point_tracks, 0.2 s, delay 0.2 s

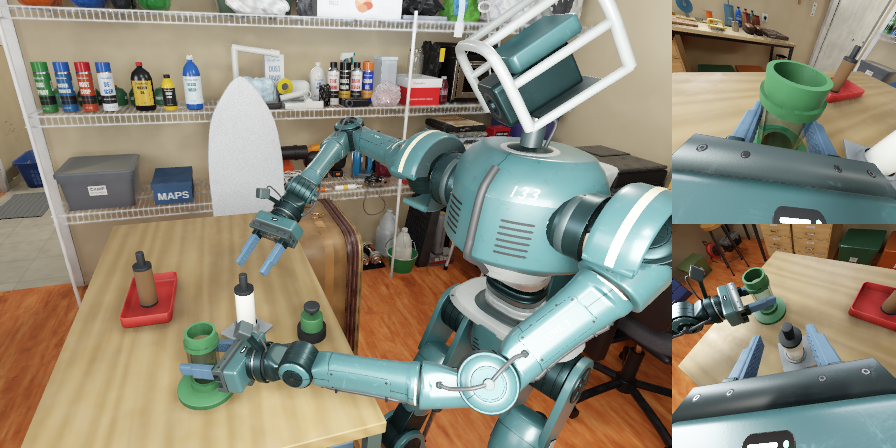R -180 88 899, -47 80 -37, -82 -25 50, 60. L -259 249 772, -95 4 32, 28 -40 87, 55. Base. Camera 628, 2 -91 -42
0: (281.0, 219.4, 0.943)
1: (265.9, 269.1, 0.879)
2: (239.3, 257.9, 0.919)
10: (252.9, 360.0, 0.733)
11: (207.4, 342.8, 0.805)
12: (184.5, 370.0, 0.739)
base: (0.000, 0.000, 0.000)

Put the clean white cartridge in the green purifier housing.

0: (272.2, 232.0, 0.935)
1: (247.4, 279.0, 0.883)
2: (237.8, 274.6, 0.898)
10: (253.0, 362.4, 0.734)
11: (206.2, 347.3, 0.801)
12: (186.3, 371.2, 0.744)
